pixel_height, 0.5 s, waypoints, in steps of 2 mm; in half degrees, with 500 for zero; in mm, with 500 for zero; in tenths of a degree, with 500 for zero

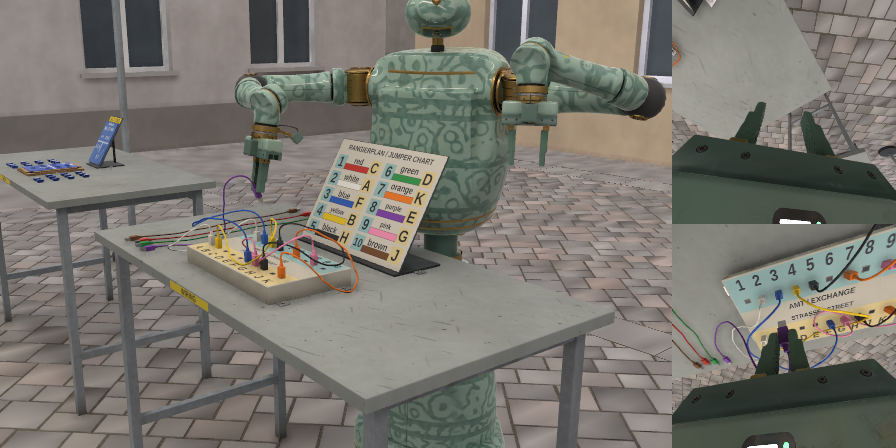R -194 354 1797, -14 98 -12, 57 -2 -82, 14. L 398 249 1539, -5 99 -16, 97 1 -25, 50. Base. Camera 1395, 0 24 97, 100 1 0

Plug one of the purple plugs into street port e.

R244219491477499534486 L526159573500500500500 B500500500
